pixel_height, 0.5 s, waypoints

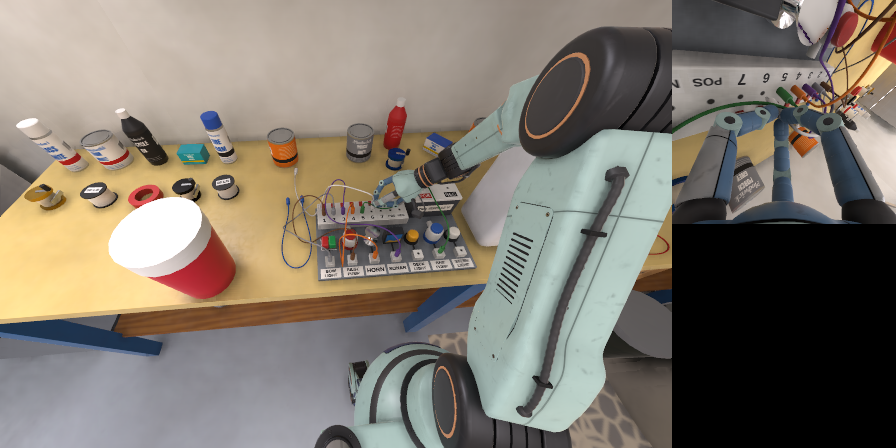R 126 536 466, -68 73 12, -72 -69 13, 4, tips 0 -16 147, 7 0 143, -7 0 143. Base. Head -5 55. Camera 639, 0 82 57, 100 0 0

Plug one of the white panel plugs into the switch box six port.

R374202091500500499501t500500500i486497492m514497491
